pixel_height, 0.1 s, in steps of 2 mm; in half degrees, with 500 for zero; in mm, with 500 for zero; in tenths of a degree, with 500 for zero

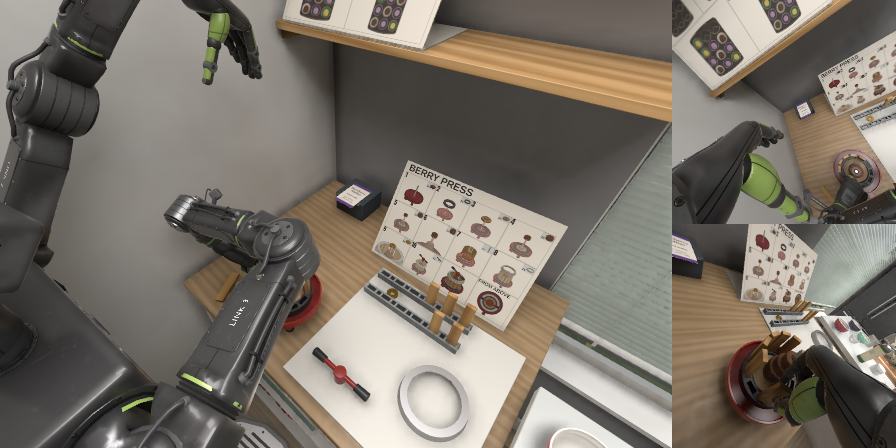R -213 648 522, 4 100 -1, 99 -4 -11, 9, tips 15 30 124, 15 64 125, 7 45 64, -10 42 58, -22 41 53. L -189 212 617, -10 97 -20, -49 -23 -84, 96, tips 15 12 123, 21 -106 124, 4 -106 125, -13 -107 122, -28 -104 102. Base. Camera 1651, -2 69 72, 100 2 0

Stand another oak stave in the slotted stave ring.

R255268502500500500502t500498500i500503500m500499505r500499505l500499504 L233074720 B500500500
